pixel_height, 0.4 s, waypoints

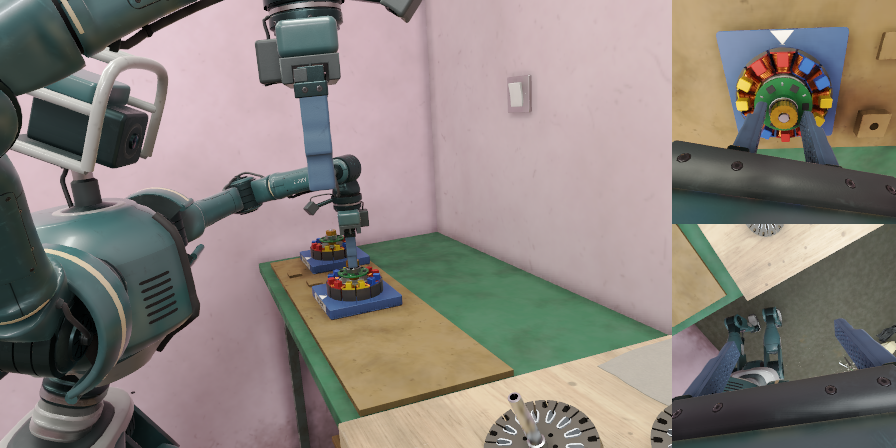R -19 55 469, 0 100 0, 3 0 -100, 110. L 3 352 1129, 0 100 0, -3 0 100, 40. Base. Camera 465, -2 23 97, 100 10 0

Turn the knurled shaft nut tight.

R320166410 L351258113501399499500 B500500500
